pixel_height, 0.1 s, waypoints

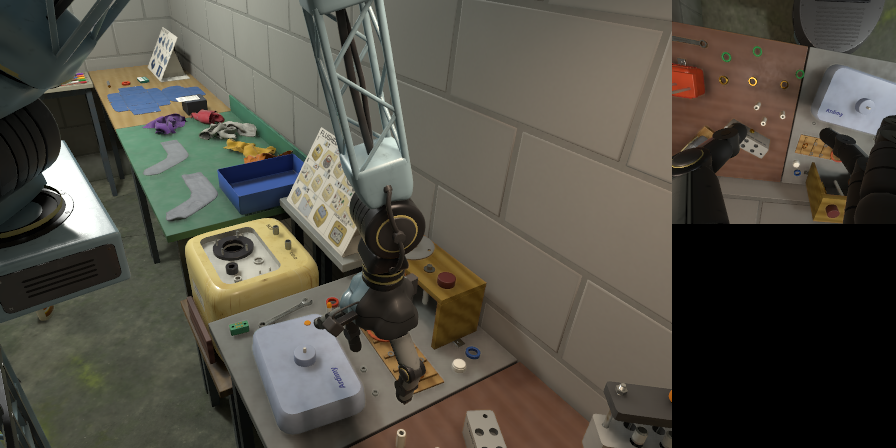R 71 603 560, 1 100 2, -57 -1 82, 99, tips 0 -63 176, 30 123 158, 0 60 178, -30 123 158. Camera 878, 0 52 85, 100 0 0

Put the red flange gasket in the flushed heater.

R377352277499503500501t500499501i500502499m500500500r500502499
